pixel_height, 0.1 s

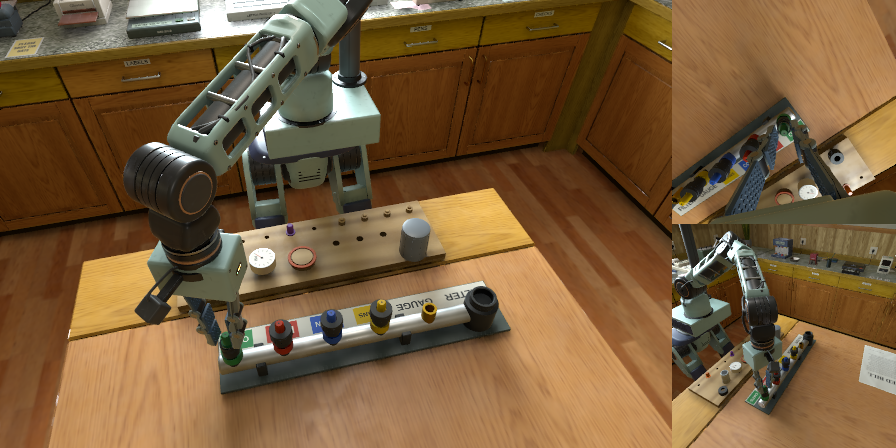R -171 572 351, 0 100 0, -99 0 15, 26. Base. Camera 694, -1 71 70, 100 2 0

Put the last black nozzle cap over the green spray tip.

R222328132
